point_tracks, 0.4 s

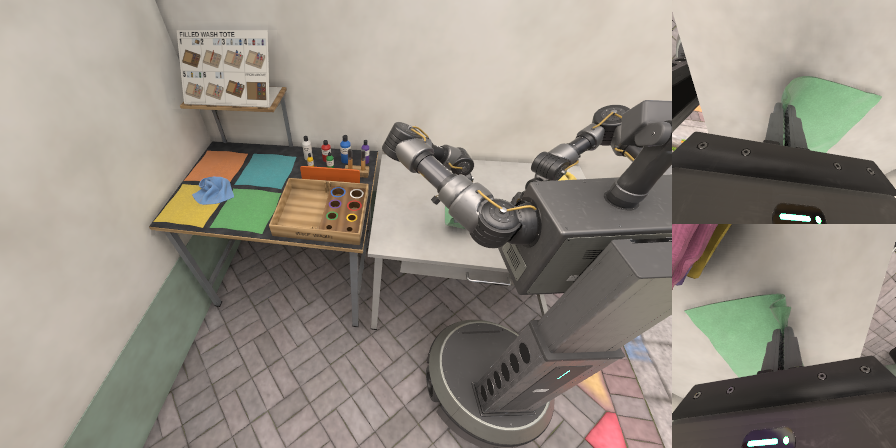R 688 -4 1283, -10 61 79, -18 77 -61, 4. L 488 -22 1314, 22 63 74, 17 -77 61, 4. Base. Camera 1855, -6 -67 -74
0: (525.6, 201.9, 1.189)
1: (508.2, 219.6, 1.291)
2: (509.1, 224.2, 1.276)
10: (457.1, 197.0, 1.226)
11: (455.2, 215.3, 1.322)
12: (455.6, 219.8, 1.307)
base: (0.000, 0.000, 0.000)

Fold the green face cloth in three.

0: (524.5, 215.2, 1.176)
1: (508.4, 233.8, 1.274)
2: (509.4, 238.1, 1.259)
10: (457.6, 210.2, 1.212)
11: (454.9, 229.1, 1.305)
12: (455.2, 233.5, 1.290)
